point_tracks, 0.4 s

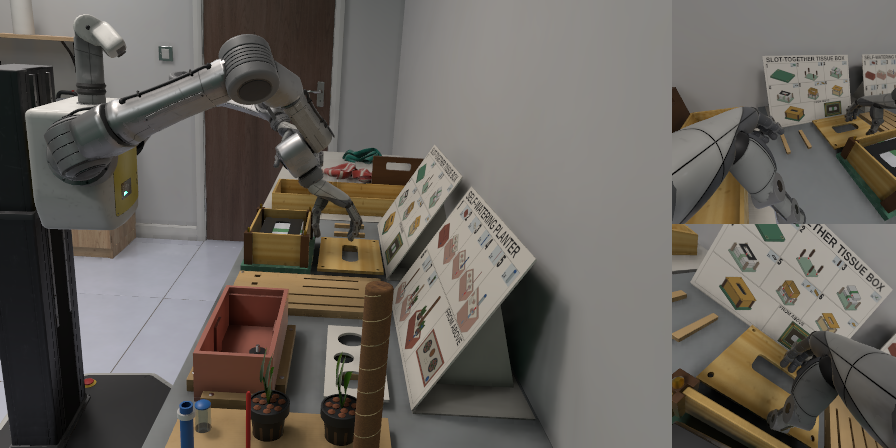R -5 23 1465, -6 95 30, 100 6 0, 68, tips 12 9 134, 25 93 135, 6 94 135, -11 94 131. L -118 -182 1740, -5 95 -30, -100 -5 1, 104, tips 8 13 132, 25 -114 134, 7 -114 134, -11 -116 130. Base. Camera 539, 5 -95 -30
0: (335.7, 186.5, 1.429)
1: (315.9, 230.7, 1.465)
2: (350.0, 232.8, 1.466)
3: (0.012, 0.009, 0.134)
4: (0.025, 0.093, 0.135)
5: (0.006, 0.094, 0.135)
6: (-0.011, 0.094, 0.131)
10: (299.2, 128.0, 1.777)
11: (276.1, 162.3, 1.741)
12: (316.5, 164.5, 1.740)
13: (0.008, 0.013, 0.132)
14: (0.025, -0.114, 0.134)
15: (0.007, -0.114, 0.134)
16: (-0.011, -0.116, 0.130)
base: (0.000, 0.000, 0.000)

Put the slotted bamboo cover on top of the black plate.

0: (335.1, 189.1, 1.431)
1: (315.5, 233.2, 1.468)
2: (349.6, 235.2, 1.468)
5: (0.006, 0.093, 0.135)
10: (299.1, 127.9, 1.777)
11: (276.0, 162.2, 1.741)
12: (316.4, 164.4, 1.740)
13: (0.009, 0.013, 0.132)
15: (0.007, -0.115, 0.134)
